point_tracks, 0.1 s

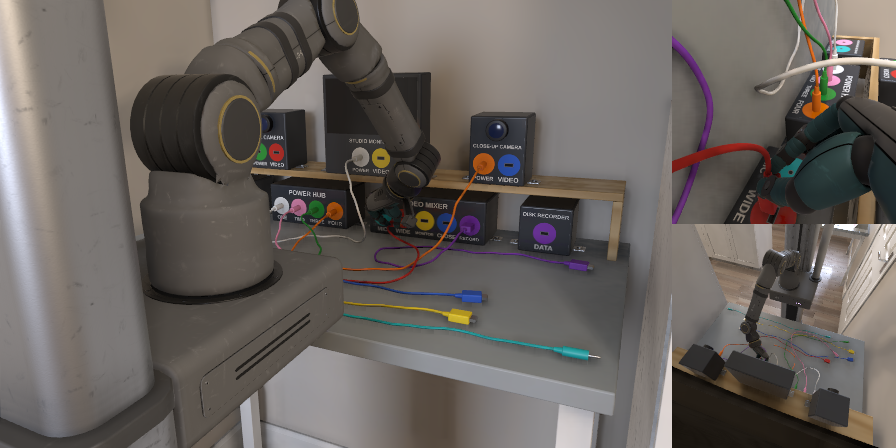R 111 -3 1139, 37 53 76, -86 -11 50, 1, tips 13 29 105, 14 48 105, 6 37 53. Base. Camera 363, -3 -96 -28
0: (370.7, 187.5, 1.047)
1: (394.9, 222.3, 1.134)
2: (385.5, 221.1, 1.144)
3: (0.013, 0.029, 0.105)
4: (0.014, 0.048, 0.105)
5: (0.006, 0.037, 0.053)
base: (0.000, 0.000, 0.000)

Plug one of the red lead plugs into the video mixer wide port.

0: (370.9, 187.8, 1.049)
1: (395.0, 222.4, 1.136)
2: (386.0, 221.3, 1.146)
3: (0.014, 0.038, 0.102)
4: (0.015, 0.039, 0.102)
